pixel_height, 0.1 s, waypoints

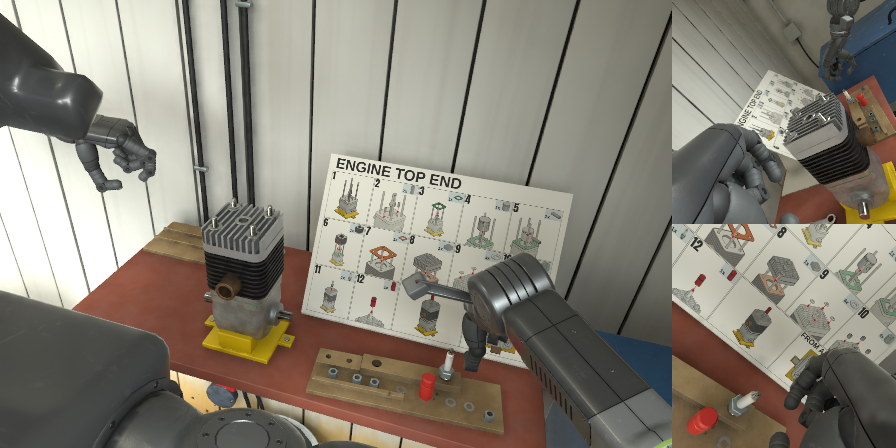R 221 525 519, 3 100 -1, 25 0 97, 11, tips 18 28 106, 17 66 108, 7 44 74, -10 40 66, -22 39 60. L -295 371 695, 38 93 0, -93 38 -2, 17, tips 17 -24 106, 17 -69 108, 6 -43 74, -10 -41 66, -22 -39 60. Base. Camera 633, 3 52 85, 100 -5 0

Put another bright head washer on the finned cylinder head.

R473388046501506503501t500499500i500500500m500500500r500500499l500500499 L133185262500500500499t500500500i500500500m500500500r500501500l501500500 B500500499
